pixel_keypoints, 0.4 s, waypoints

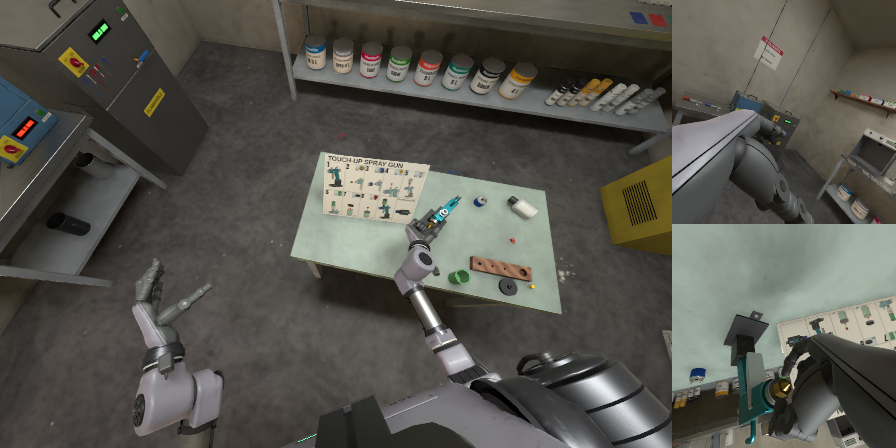R 348 0 817, 72 -64 28, -42 -8 90, 17, tips 16 24 108, 23 68 109, 5 44 74, -11 40 66, -27 38 59. L -341 119 497, 25 -71 66, 91 40 8, 96, tips 15 12 123, 26 -105 124, 5 -106 125, -16 -106 122, -40 -102 103. Base. Head -18 69. Camera 958, 0 -36 -93

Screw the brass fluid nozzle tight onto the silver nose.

R572531505595495499592504509t500500500i500501500m500500500r500500500l500500499 L302662500 B500500500 E500500
